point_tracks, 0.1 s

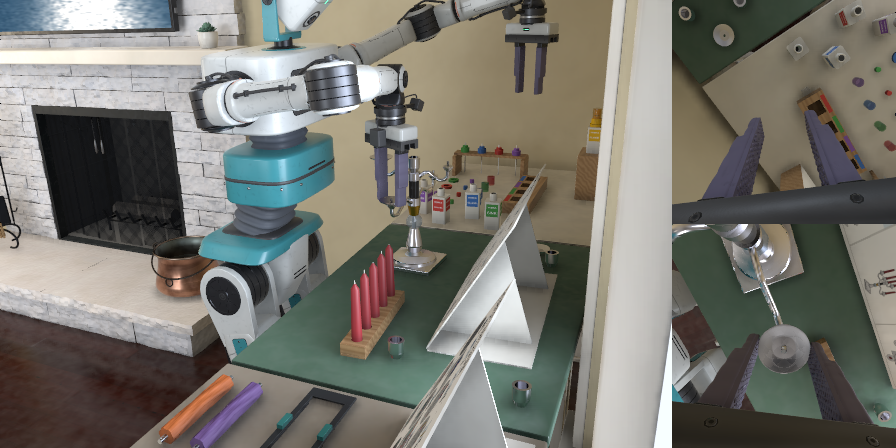R 123 -59 1447, 4 94 34, 55 26 -80, 54. L 507 -356 1714, 5 94 34, -65 -23 73, 46. Base. Camera 1426, -5 -94 -34
0: (389.8, 143.2, 1.406)
1: (380.4, 192.6, 1.476)
2: (401.0, 200.2, 1.417)
10: (530.1, 40.5, 1.674)
11: (517.0, 86.7, 1.739)
12: (538.7, 88.6, 1.690)
base: (0.000, 0.000, 0.000)

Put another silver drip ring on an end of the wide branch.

0: (389.8, 143.2, 1.406)
1: (378.4, 191.9, 1.482)
2: (403.1, 201.0, 1.411)
